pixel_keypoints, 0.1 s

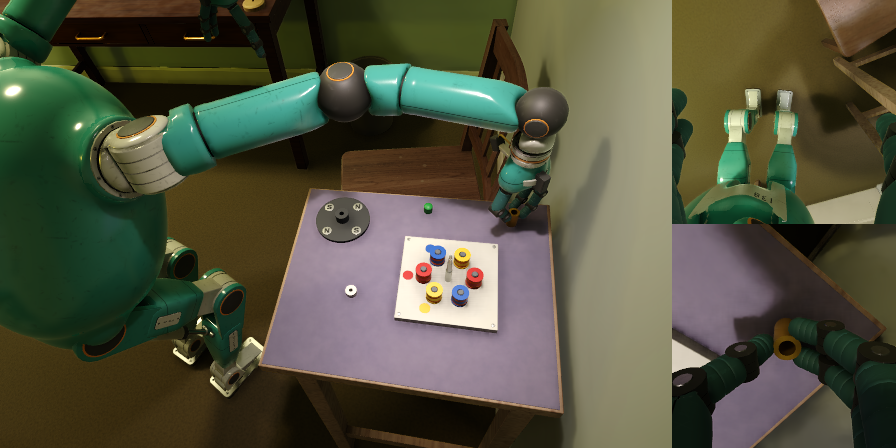R 324 -23 874, 13 58 80, 86 -46 20, 10, tips 0 -15 145, 12 11 146, -12 13 146. L -214 -385 1009, 13 58 80, 79 43 -43, 126, tips 0 75 145, 12 -74 147, -12 -74 147. Base. Camera 768, -13 -58 -80

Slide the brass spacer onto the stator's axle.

R687413497670482498679475496t500508496i500494497m500494497 L379146500 B500500500
